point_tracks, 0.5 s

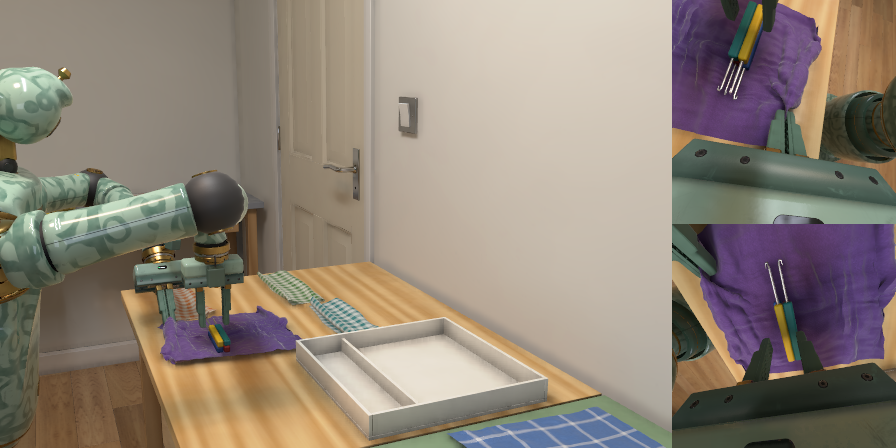R -236 184 1372, 0 98 22, 94 -7 34, 34. L -342 196 1457, 25 89 -39, -92 9 -39, 2. Base. Camera 521, -1 -98 -21
0: (210.8, 258.1, 1.346)
1: (198.9, 319.7, 1.363)
2: (227.0, 316.3, 1.382)
10: (159.1, 265.2, 1.503)
11: (162.6, 319.3, 1.452)
12: (173.4, 317.8, 1.461)
base: (0.000, 0.000, 0.000)

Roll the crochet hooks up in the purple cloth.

0: (186.0, 267.9, 1.277)
1: (172.9, 331.5, 1.299)
2: (202.5, 327.6, 1.320)
10: (159.1, 265.1, 1.502)
11: (162.1, 319.3, 1.452)
12: (173.8, 317.7, 1.461)
